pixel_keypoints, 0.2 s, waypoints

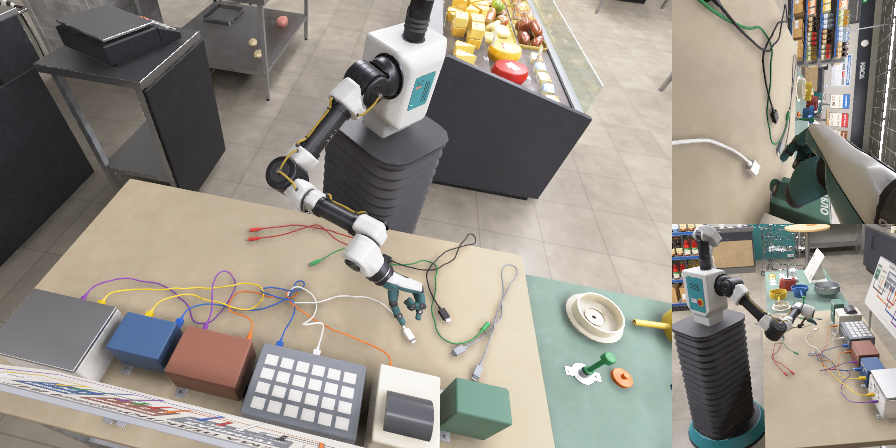R 189 239 929, 19 98 11, 94 -21 27, 16, tips 15 25 125, 16 69 126, 6 43 74, -10 41 66, -22 39 59. Base. Camera 910, 7 -65 -75

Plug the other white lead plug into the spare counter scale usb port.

R563575502567644504577639503t500500500i499500499m500500500r500500499l500500500 B500500500
